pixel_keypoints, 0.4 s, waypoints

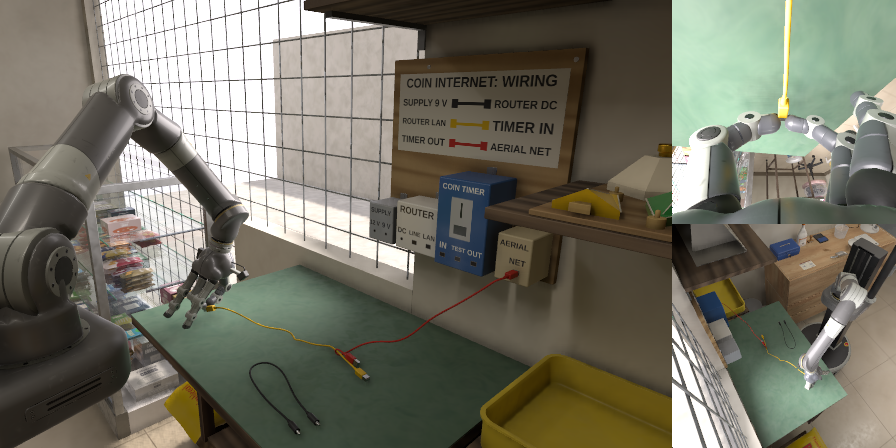R -360 228 1271, -29 92 26, -45 11 -89, 4, tips 0 -16 157, 30 95 177, 0 11 160, -30 103 174. Camera 1384, 0 -96 -27

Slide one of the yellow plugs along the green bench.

R360557520352613517348615523t500518487i500500500m500474482r500506496
